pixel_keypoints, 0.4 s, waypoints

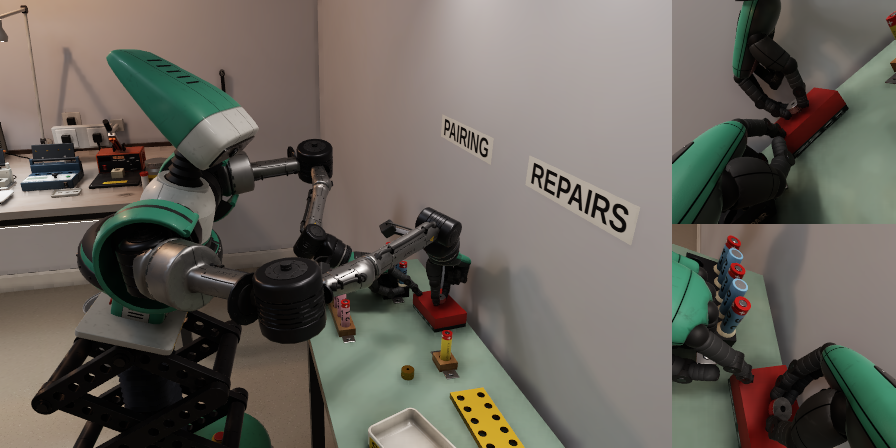R 215 150 1061, 1 93 36, 43 -33 84, 16, tips 16 31 124, 24 60 125, 6 63 125, -9 41 58, -21 40 53. L 120 167 1115, 42 84 34, -91 39 15, 0, tips 33 -78 95, 29 -110 122, 5 -40 64, -10 -38 59, -22 -38 54. Base. Camera 1402, -1 -92 -39

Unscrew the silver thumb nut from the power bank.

R604528497603609505598602494t499511497i499493498m500494498r499502498l500501499 L533548502549617503558613504t500500500i499513504m500499500r500500500l500500500 B500500500
